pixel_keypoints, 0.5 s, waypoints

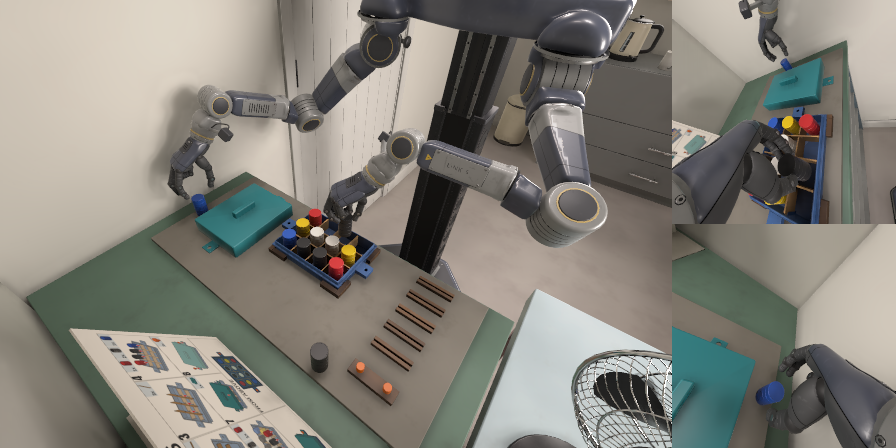R -381 -98 879, -1 72 69, -78 44 -46, 56, tips 15 11 124, 24 82 125, 7 83 125, -10 41 66, -22 39 59. L 24 -19 792, -2 72 69, 100 1 1, 27, tips 15 -24 124, 24 -66 125, 7 -66 125, -10 -43 56, -22 -42 51. Base. Camera 656, 2 -72 -70

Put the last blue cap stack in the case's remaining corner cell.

R345393510373442508346457510t500500500i500501500r500500500l500500500 L510429500515488499502488500t501487497i499507498m500506498r500500500l500500500 B500500500
